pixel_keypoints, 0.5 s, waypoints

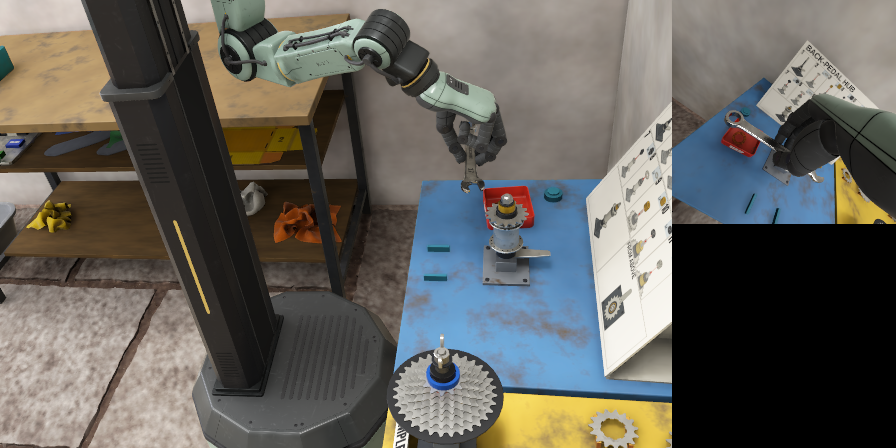R 229 -121 1185, 16 77 62, 98 -4 -20, 12, tips 20 42 148, 30 72 150, 8 73 149, -14 51 68. Base. Camera 1679, -14 -77 -62

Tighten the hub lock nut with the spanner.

R649287518647380516658378518t502523492i498488496m499490495r500499500 B500500500
